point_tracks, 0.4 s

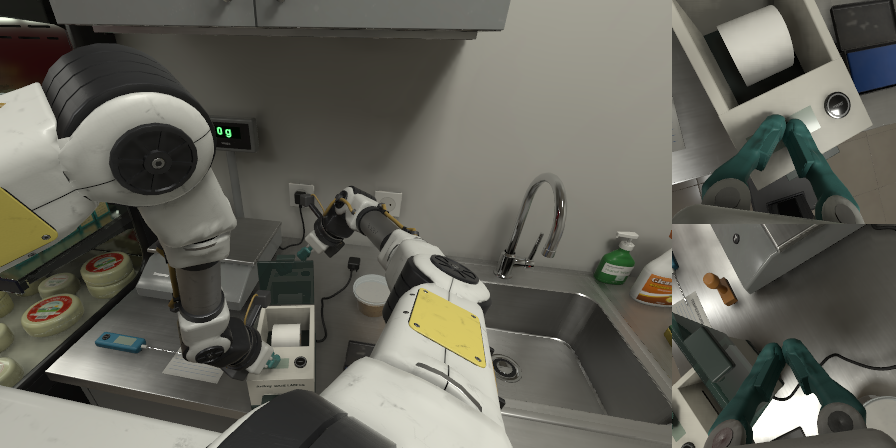R -71 67 751, -57 52 64, 46 -44 77, 0. L -122 250 609, 31 52 80, 80 31 -51, 0. Camera 1543, 1 -87 -50
0: (333.4, 225.0, 0.675)
1: (301.4, 254.4, 0.744)
2: (306.1, 249.9, 0.759)
10: (233.3, 343.1, 0.513)
11: (273.1, 360.6, 0.604)
12: (265.5, 355.0, 0.614)

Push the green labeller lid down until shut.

0: (332.8, 234.5, 0.639)
1: (300.2, 265.2, 0.708)
2: (305.1, 260.3, 0.724)
10: (233.5, 344.9, 0.515)
11: (272.9, 362.5, 0.605)
12: (265.4, 356.9, 0.615)
